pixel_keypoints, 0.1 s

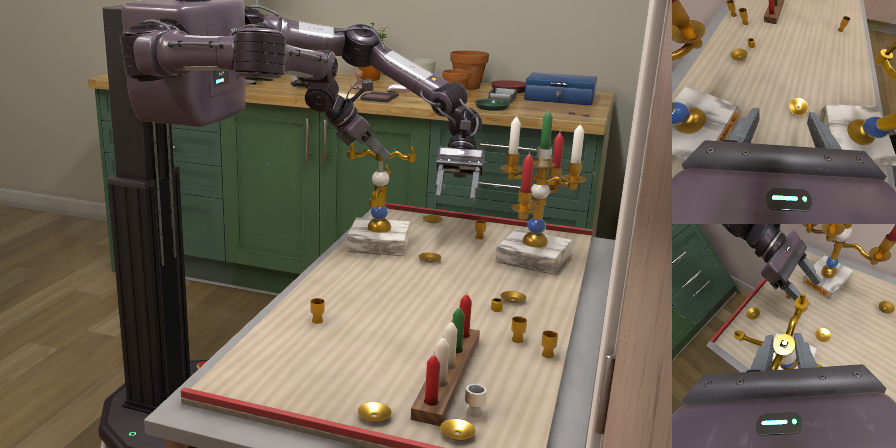R 109 -171 1872, 68 60 42, 27 33 -90, 29. L 287 -70 1881, -19 87 -46, -97 -9 22, 70. Base. Camera 729, 1 -94 -34

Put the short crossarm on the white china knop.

R510355504541400502547407506 L623393500599453500637457500 B500500500
